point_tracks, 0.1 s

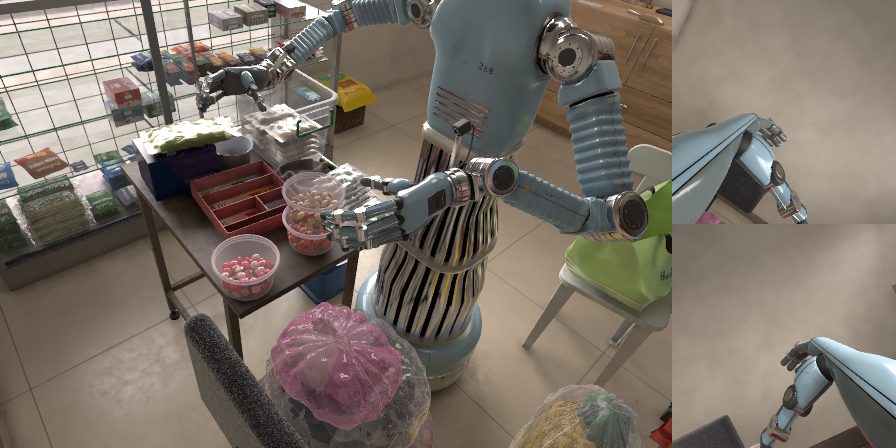R -236 -281 1039, 27 85 -45, -87 1 -49, 108, tips 16 23 126, 25 155 127, 7 155 127, -11 156 122, -28 156 103. L 24 -38 717, -87 -14 47, 47 -51 72, 108, tips 16 -23 126, 25 -155 127, 7 -155 127, -11 -156 122, -28 -156 103. Camera 797, 7 -75 -66
0: (225.7, 66.6, 1.094)
1: (259.9, 105.3, 1.070)
2: (205.8, 98.8, 1.008)
3: (0.016, 0.023, 0.126)
4: (0.025, 0.155, 0.127)
5: (0.007, 0.155, 0.127)
6: (-0.011, 0.156, 0.122)
7: (-0.028, 0.156, 0.103)
10: (421.8, 208.3, 0.661)
11: (366.7, 181.5, 0.764)
12: (330.9, 219.0, 0.671)
13: (0.016, -0.023, 0.126)
14: (0.025, -0.155, 0.127)
15: (0.007, -0.155, 0.127)
16: (-0.011, -0.156, 0.122)
17: (-0.028, -0.156, 0.103)

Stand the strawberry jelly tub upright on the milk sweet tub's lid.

0: (217.4, 80.0, 1.059)
1: (255.3, 122.5, 1.055)
2: (201.1, 121.3, 0.987)
10: (392.6, 214.3, 0.683)
11: (347.9, 193.9, 0.796)
12: (307.4, 229.7, 0.707)
